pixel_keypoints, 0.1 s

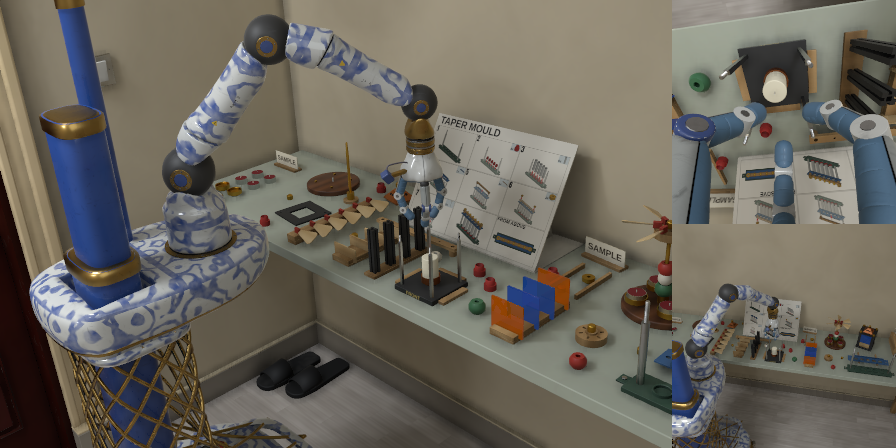R 187 -19 1709, 8 90 43, -6 -42 90, 37, tips 0 -26 147, 23 13 147, -23 13 147. Base. Camera 891, -8 -90 -42

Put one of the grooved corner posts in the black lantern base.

R567398509567481513570468505t500507497i491495496m509495496 B500500500
